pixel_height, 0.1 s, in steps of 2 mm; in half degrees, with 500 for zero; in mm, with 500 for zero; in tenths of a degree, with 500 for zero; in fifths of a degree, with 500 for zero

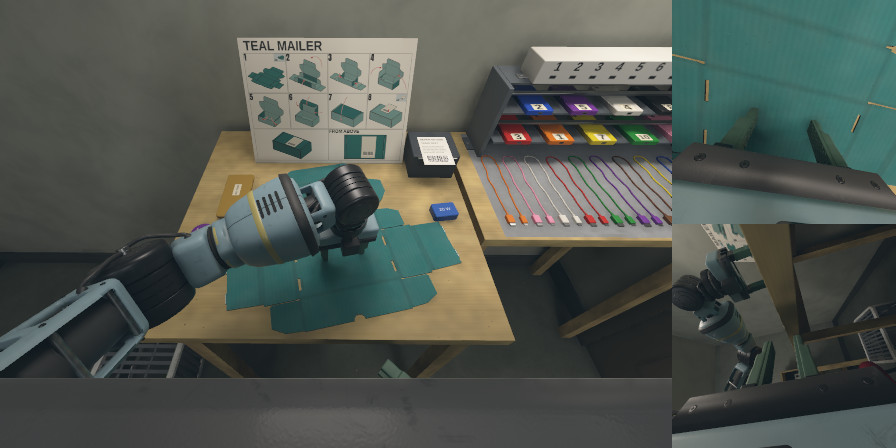R 89 542 108, -74 0 67, 0 100 0, 27. L 15 526 340, -3 99 14, 98 0 22, 69. Base. Head 0 52. Camera 1382, 0 78 62, 100 0 0

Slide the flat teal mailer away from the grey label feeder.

R387371420 L342261425500500500501 B500500500 E501500
